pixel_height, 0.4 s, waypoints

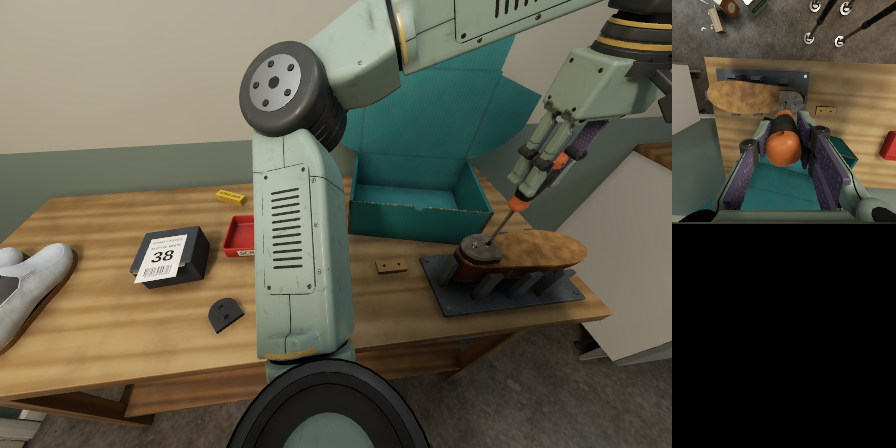R 291 200 289, 3 100 3, -99 3 -16, 33. Base. Head -4 46. Camera 499, 0 72 69, 100 0 0

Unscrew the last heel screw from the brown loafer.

R538175296497390498491 B500500500 E499499
